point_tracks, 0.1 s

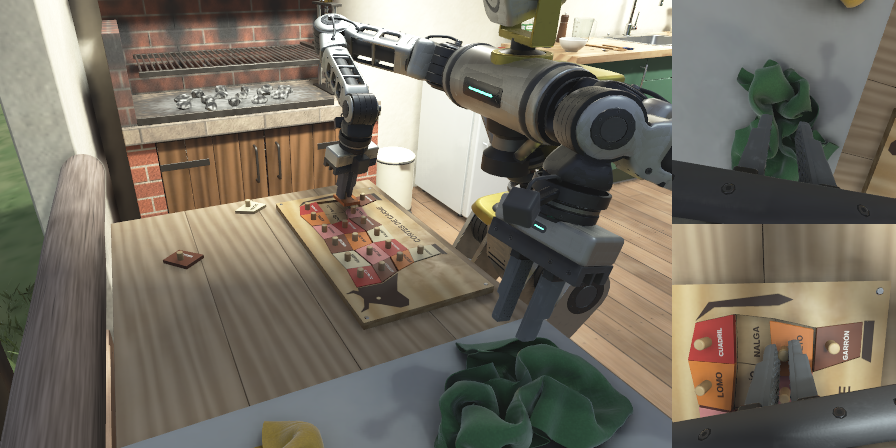R 20 -74 1106, -14 76 63, 82 -27 51, 11. L 189 99 505, -22 91 35, -44 -42 80, 25. Base. Camera 498, 0 -88 -47
0: (352.4, 145.4, 1.031)
1: (338.2, 192.3, 1.098)
2: (349.0, 189.1, 1.114)
10: (559.1, 212.9, 0.463)
11: (500.0, 306.2, 0.523)
12: (531.5, 330.7, 0.487)
base: (0.000, 0.000, 0.000)

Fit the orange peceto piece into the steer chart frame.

0: (352.3, 146.6, 1.032)
1: (338.7, 193.2, 1.100)
2: (348.4, 190.4, 1.114)
10: (559.3, 212.9, 0.463)
11: (500.2, 306.2, 0.523)
12: (531.6, 330.7, 0.487)
